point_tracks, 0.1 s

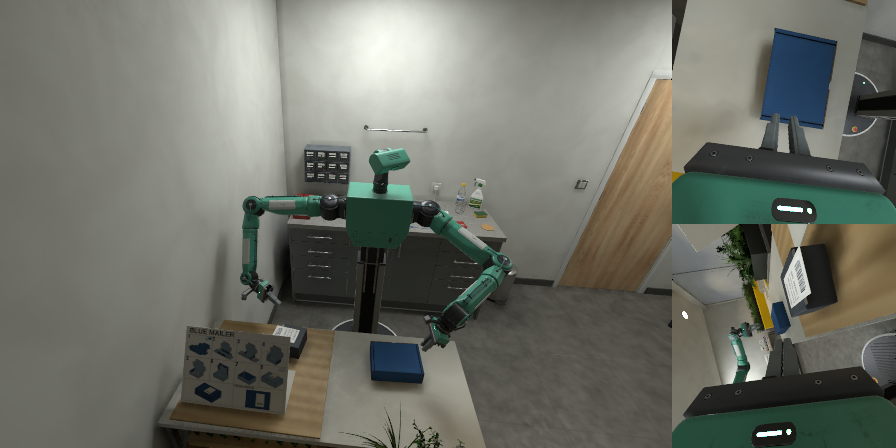R -282 389 1517, 77 54 -33, -27 75 61, 1. L 368 508 1288, -45 77 45, 5 -48 88, 14. Base. Camera 2122, 2 -87 -49
0: (260.3, 287.4, 1.556)
1: (277.7, 301.2, 1.511)
2: (277.0, 303.6, 1.523)
10: (440.9, 327.3, 1.234)
11: (422.8, 341.9, 1.303)
12: (424.4, 348.6, 1.273)
base: (0.000, 0.000, 0.000)

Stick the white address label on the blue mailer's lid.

0: (259.5, 286.9, 1.558)
1: (276.5, 300.6, 1.509)
2: (275.7, 303.7, 1.525)
10: (441.0, 327.3, 1.234)
11: (422.9, 341.8, 1.303)
12: (424.5, 348.6, 1.273)
